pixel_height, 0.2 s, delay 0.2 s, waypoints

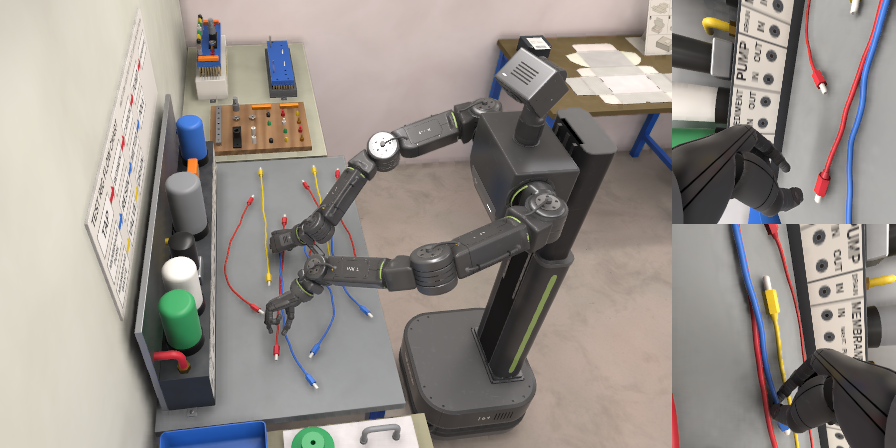R -128 1267 1194, -18 82 55, -95 0 -31, 0, tips 12 31 104, 14 46 106, 5 37 56, -8 34 51, -18 33 46. L -106 1213 859, -9 82 -56, 99 0 -15, 11, tips 13 -22 105, 13 -56 105, 5 -37 63, -8 -34 55, -18 -33 50. Base. Camera 1279, 3 69 72, 100 -4 0

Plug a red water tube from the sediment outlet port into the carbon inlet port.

R278243042500500500501t501507498i501491497m500500501r500501499l500501500 L276329066500500500501t500500500i500500500m500500500r500500501l500500500 B500500500
